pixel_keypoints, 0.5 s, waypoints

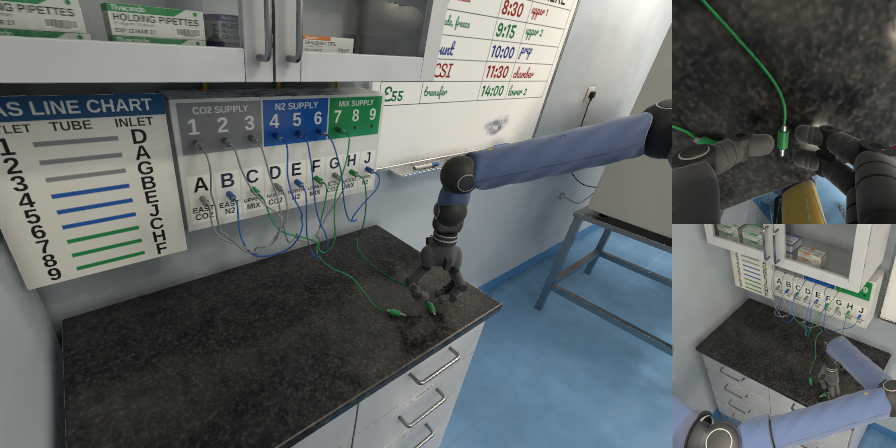R 266 207 951, -6 91 41, 99 1 11, 22, tips 0 -23 159, 15 22 160, -15 21 160. Base. Camera 644, 7 -88 -47

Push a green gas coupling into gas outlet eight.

R600567514585621514600622514t500499501i500500501m500501500 B500500500
